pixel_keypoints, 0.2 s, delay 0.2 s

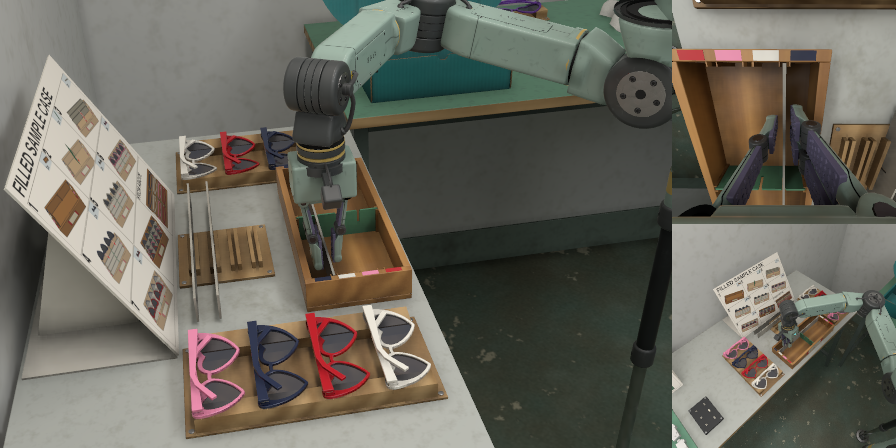R -14 36 1178, 4 85 53, -98 12 -13, 15. Base. Camera 693, -3 -85 -52

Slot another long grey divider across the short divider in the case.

R472386479490501480463505479 B500500500
